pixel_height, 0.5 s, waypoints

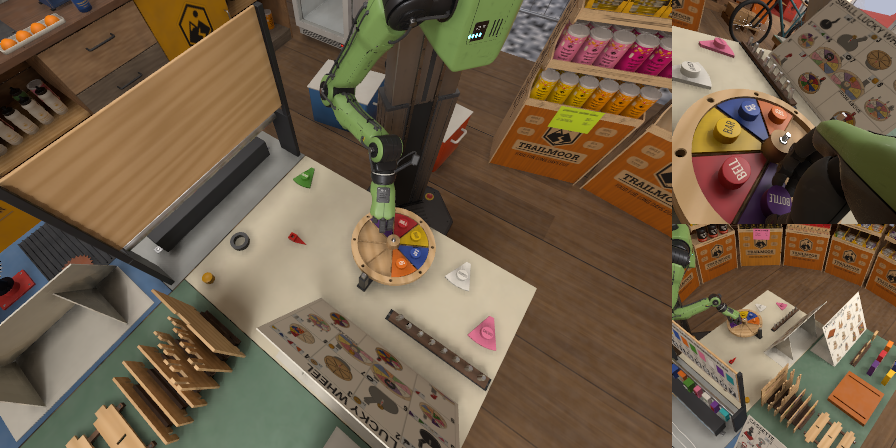R 93 788 414, 0 100 0, -9 0 -100, 25, tips 14 24 124, 24 64 125, 6 63 125, -10 43 56. Base. Camera 849, -6 89 46, 100 6 0

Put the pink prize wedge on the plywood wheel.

R385218080500501501525t501490500i500516500m500516500r500497509 B500500500
